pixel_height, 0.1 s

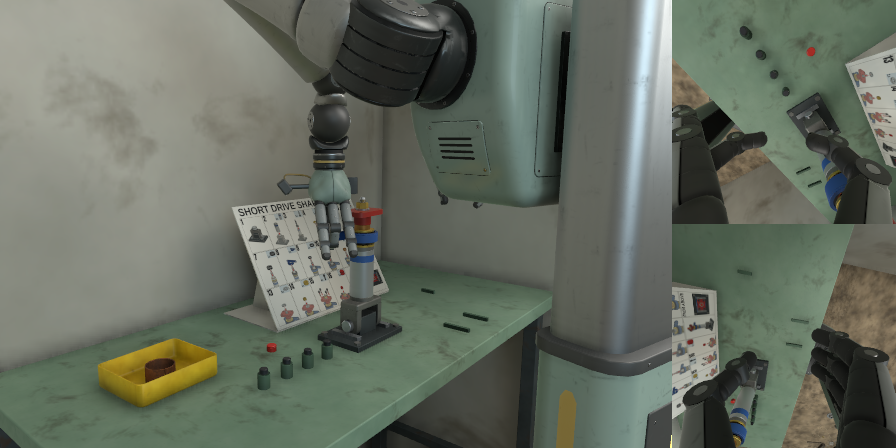R 302 144 1264, 0 100 0, 90 0 -43, 63, tips 0 -41 144, 23 40 146, 0 40 146, -23 39 147. L -13 203 977, 0 100 -1, -20 1 98, 40, tips 0 32 131, 23 -98 133, 0 -25 130, -23 -102 130. Base. Camera 423, 0 16 99, 100 0 0

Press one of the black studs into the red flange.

R461198279500500500501t500500500i500500500m500500500r500500500 L328264185500492500499t500497498i500496496m500499500r500500501
